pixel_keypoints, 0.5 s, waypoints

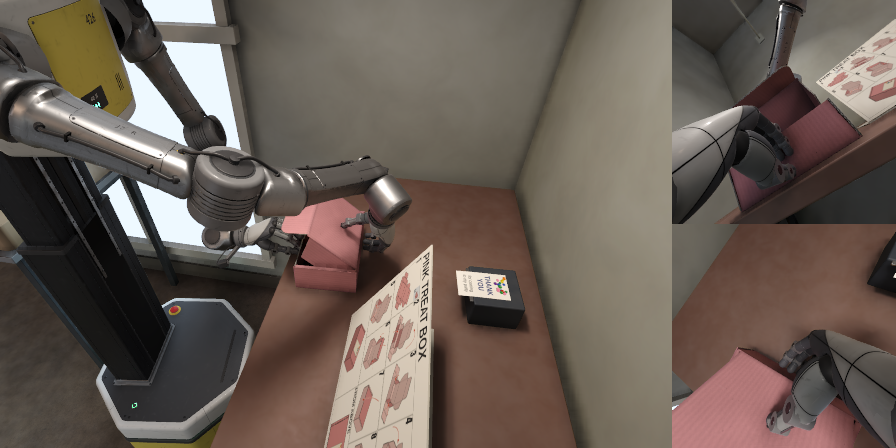R 59 20 1008, -65 16 75, 72 46 52, 69, tips 11 5 133, 25 90 136, 7 90 136, -12 91 132. L -108 65 1064, 88 42 21, -45 63 63, 13, tips 16 -36 135, 25 -64 135, 7 -65 135, -11 -66 131. Base. Camera 1551, -1 -76 -65

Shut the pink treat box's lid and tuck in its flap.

R551496497508502506531521498t500503501i500500500m500499500r500500500 L420507500458540502464527497t500500500i500494502m500500500 B500500500
